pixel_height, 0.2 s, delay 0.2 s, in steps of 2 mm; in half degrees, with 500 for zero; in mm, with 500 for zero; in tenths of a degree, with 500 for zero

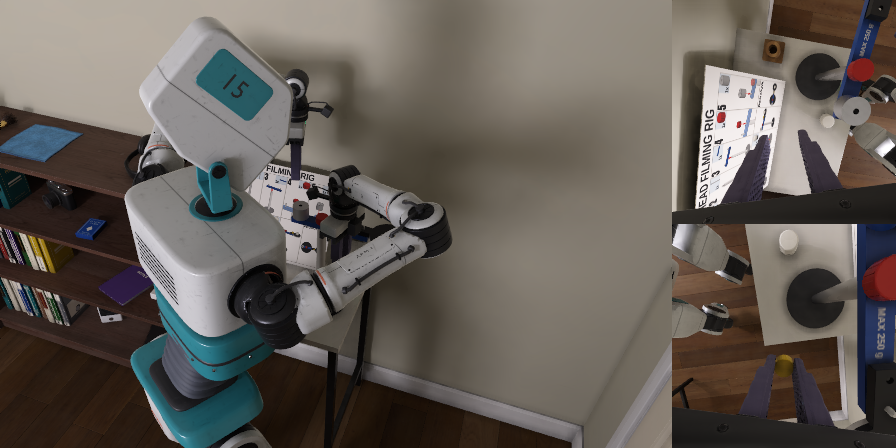R 47 956 1061, 0 100 0, 57 0 82, 24. L -79 841 1318, 0 100 0, -1 0 -100, 40. Base. Camera 1929, 2 61 79, 100 -4 0

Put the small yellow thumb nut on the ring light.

R351229530499466500476 L295170544 B500500500
